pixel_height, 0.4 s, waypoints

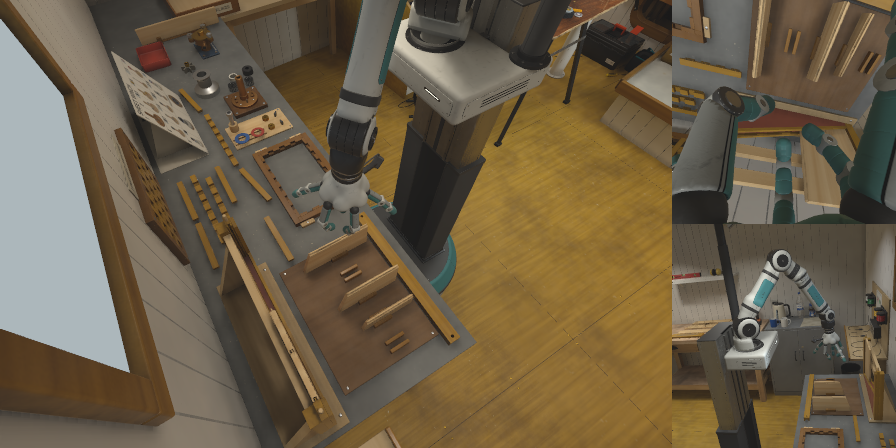R -6 661 438, -9 100 -3, -17 -4 -98, 40, tips 0 -28 147, 113 -36 129, 17 23 146, -17 23 146, -112 -36 129. Base. Camera 993, -2 84 54, 100 3 0

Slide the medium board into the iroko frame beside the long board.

R361204256514451526501t500500500i501500500m500500500r500500500l500500500 B500500500
